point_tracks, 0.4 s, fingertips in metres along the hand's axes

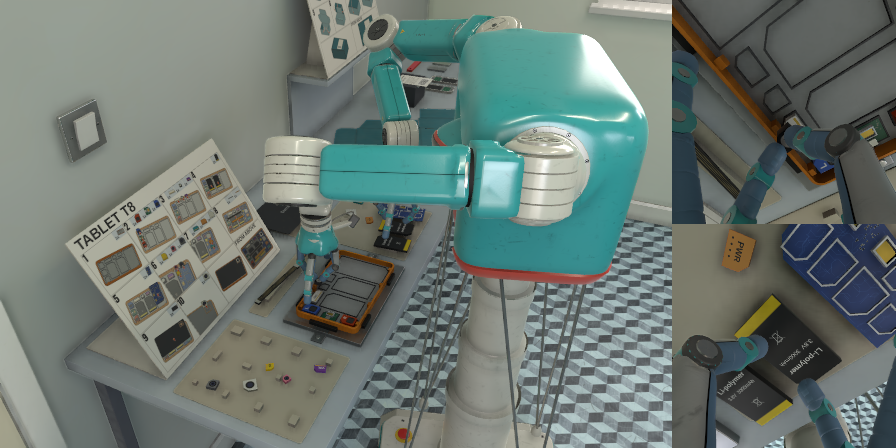R 143 -16 1407, 1 82 57, 95 18 -27, 34, tips 0 -24 123, 96 0 109, 0 23 123, -97 0 108. L -37 107 1217, 1 84 54, 97 12 -21, 3, tips 0 10 122, 76 0 122, 0 -7 122, -76 0 122. Base. Camera 837, -1 -82 -57
0: (397.3, 172.6, 1.338)
1: (383.8, 214.2, 1.415)
2: (405.8, 218.2, 1.400)
3 thumb: (0.000, -0.024, 0.123)
4 index: (0.096, 0.000, 0.109)
5 middle: (0.000, 0.023, 0.123)
6 ring: (-0.097, 0.000, 0.108)
10: (315.3, 226.4, 1.152)
11: (322.4, 275.7, 1.215)
12: (311.4, 274.1, 1.220)
13 thumb: (0.000, 0.010, 0.122)
14 index: (0.076, 0.000, 0.122)
15 middle: (0.000, -0.007, 0.122)
16 ring: (-0.076, 0.000, 0.122)
base: (0.000, 0.000, 0.000)

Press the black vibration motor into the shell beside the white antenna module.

0: (397.3, 172.5, 1.338)
1: (383.7, 214.2, 1.414)
2: (405.8, 218.2, 1.400)
5 middle: (0.000, 0.024, 0.123)
10: (320.9, 227.4, 1.169)
11: (326.4, 276.3, 1.231)
12: (317.8, 273.9, 1.238)
13 thumb: (0.000, 0.003, 0.118)
15 middle: (0.000, 0.003, 0.116)
